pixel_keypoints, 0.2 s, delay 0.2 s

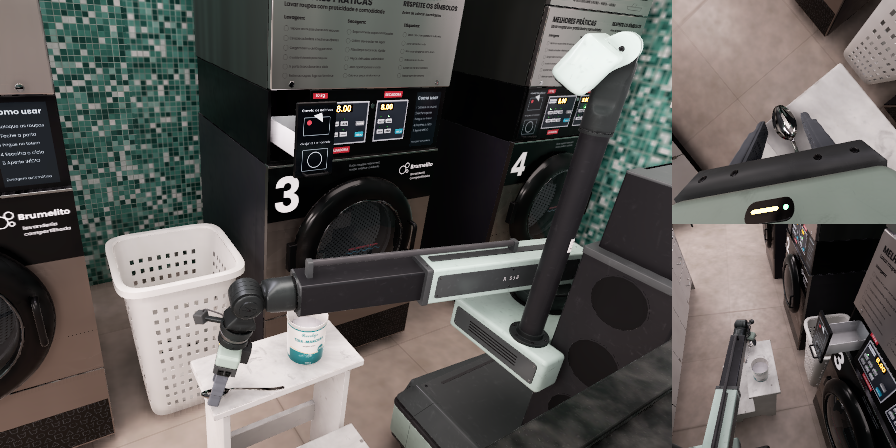R -269 371 1040, -34 86 39, -8 -44 89, 58. Camera 1331, 8 -90 -43

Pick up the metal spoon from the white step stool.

R394688504
